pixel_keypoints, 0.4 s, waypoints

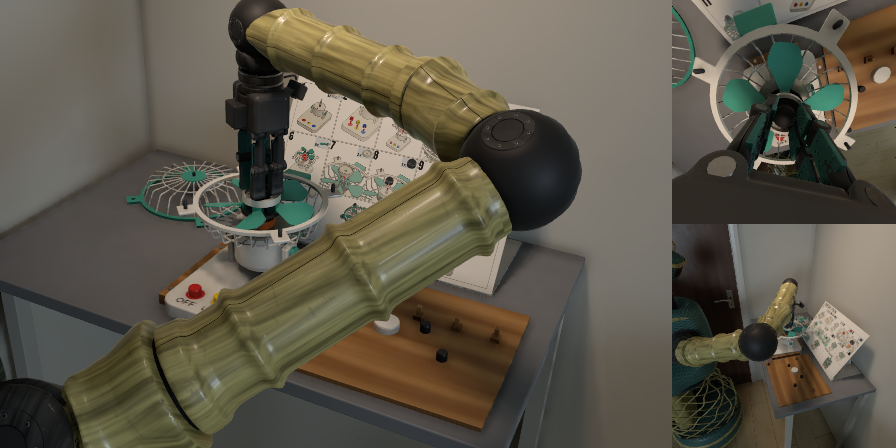R -112 -66 1228, -4 87 48, 50 44 -75, 25. Camera 1543, 4 -87 -49

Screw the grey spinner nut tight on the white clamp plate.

R425320500430426499420440502
